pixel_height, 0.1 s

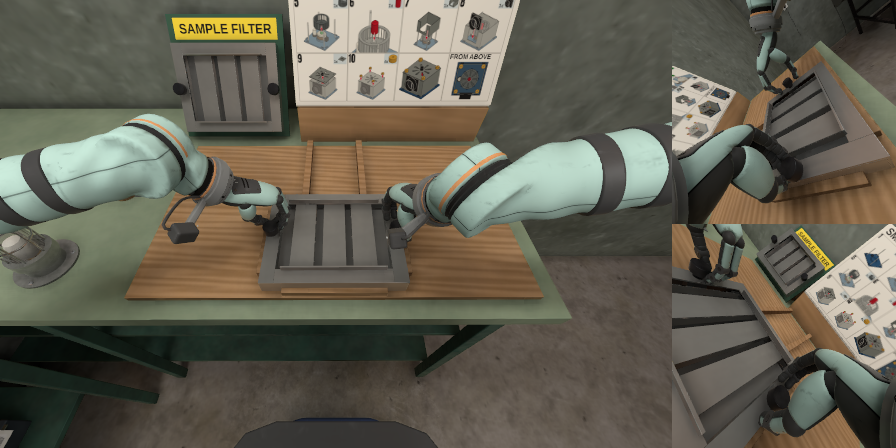R 101 367 276, 0 100 0, -26 0 96, 41, tips 13 12 104, 17 66 105, 3 66 104. L -111 369 277, 2 100 1, -89 2 -45, 3, tips 1 -36 99, 17 -54 105, 4 -48 104. Base. Head 0 40. Camera 424, 0 79 61, 100 0 0

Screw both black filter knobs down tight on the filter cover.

R396226057500468500497t500501500i500499500m500499501 L270227056500500501497t513486495i500517494m500507497 B500500500
